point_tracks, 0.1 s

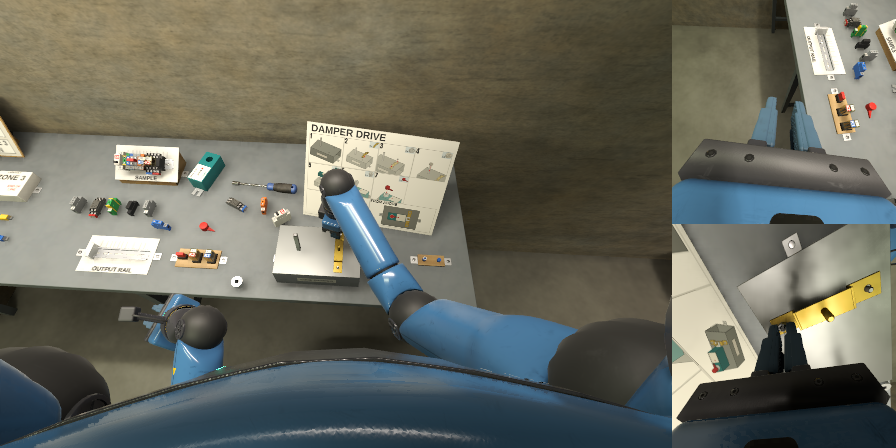R 2 23 883, 0 49 87, -32 83 -46, 9. L -386 200 663, -73 12 67, 30 -83 47, 22. Base. Camera 881, 0 -49 -87
0: (335.8, 208.9, 0.779)
1: (337.2, 226.8, 0.890)
2: (334.0, 235.3, 0.877)
10: (177.0, 321.5, 0.582)
11: (160.7, 306.7, 0.672)
12: (149.6, 325.6, 0.653)
base: (0.000, 0.000, 0.000)

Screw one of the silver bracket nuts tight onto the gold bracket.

0: (337.2, 207.7, 0.781)
1: (339.4, 227.8, 0.889)
2: (334.3, 231.9, 0.883)
10: (177.1, 321.3, 0.582)
11: (160.8, 306.6, 0.673)
12: (149.7, 325.4, 0.653)
